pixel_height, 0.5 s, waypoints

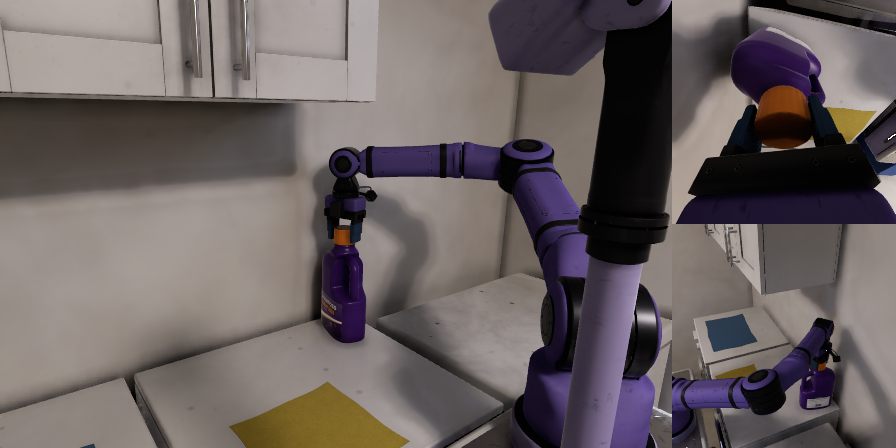R 26 315 1154, -1 100 -1, 82 1 -57, 56. Camera 584, 0 24 97, 100 -1 0

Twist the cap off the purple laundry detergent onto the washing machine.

R344229282501454500490
